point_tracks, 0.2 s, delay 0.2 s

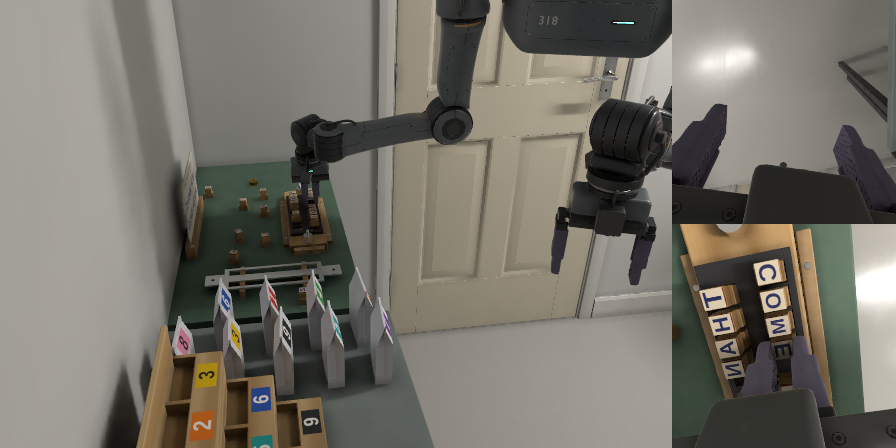R -68 -67 1602, 0 76 65, 99 -8 10, 17. L 371 63 864, 2 87 48, -95 -13 27, 94. Base. Camera 773, -2 -87 -48
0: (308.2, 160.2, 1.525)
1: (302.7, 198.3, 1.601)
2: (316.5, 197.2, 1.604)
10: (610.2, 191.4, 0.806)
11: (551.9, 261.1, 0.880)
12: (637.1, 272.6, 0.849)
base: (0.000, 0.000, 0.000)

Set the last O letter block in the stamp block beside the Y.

0: (308.2, 159.0, 1.524)
1: (300.3, 197.2, 1.599)
2: (318.3, 195.8, 1.604)
10: (610.2, 191.3, 0.806)
11: (551.8, 261.0, 0.880)
12: (637.0, 272.5, 0.849)
